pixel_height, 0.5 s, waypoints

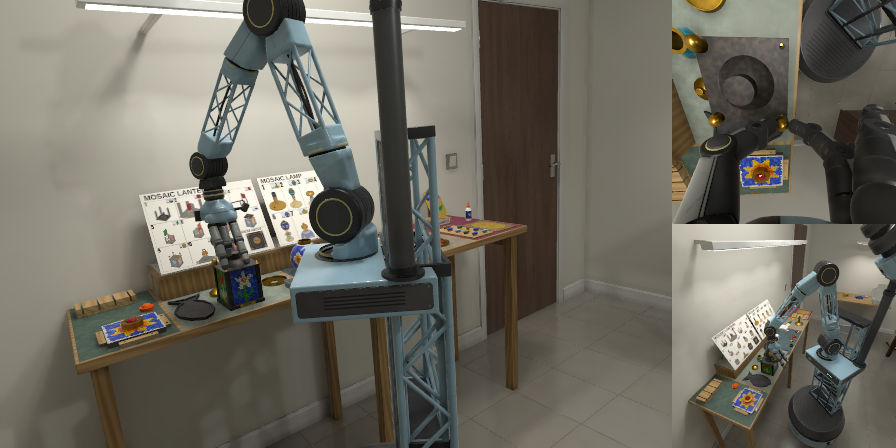R -367 331 1287, 3 100 -4, 52 -5 -85, 13, tips 0 -21 176, 30 108 170, 0 16 178, -30 103 172. Base. Camera 502, -2 20 98, 100 9 0

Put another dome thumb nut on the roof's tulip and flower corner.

R223258166500501500487t500504498i500505496m500494498 B500500500
